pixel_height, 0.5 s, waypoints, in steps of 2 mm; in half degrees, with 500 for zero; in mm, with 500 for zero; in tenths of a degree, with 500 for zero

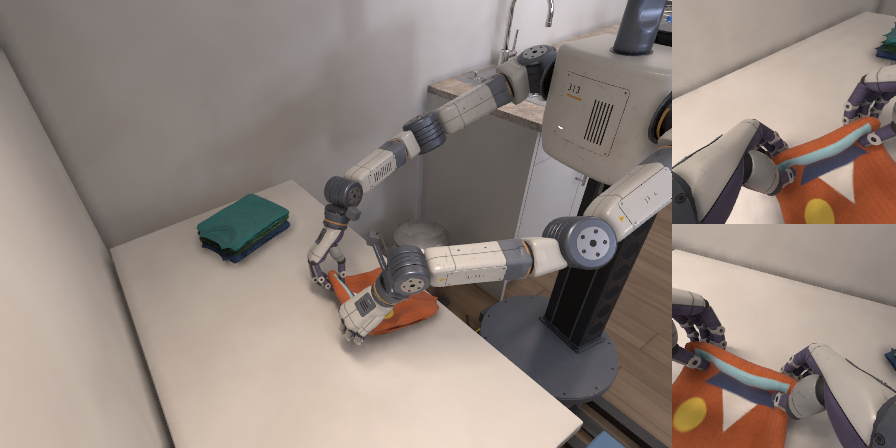R -57 731 745, 29 91 -28, -91 17 -38, 13, tips 15 33 124, 21 61 125, 4 61 125, -12 60 122, -28 61 109. L -6 731 626, 1 91 41, 90 -19 38, 14, tips 15 -33 124, 21 -62 126, 4 -61 125, -13 -60 121, -28 -62 110. Base. Camera 1567, -5 59 80, 100 8 0

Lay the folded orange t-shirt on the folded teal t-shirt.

R325285419490500522521t500488500i500512500m500512500r500513500l501514500 L347323418490500523521t500512500i500489499m500488500r500487500l501487499 B500500500
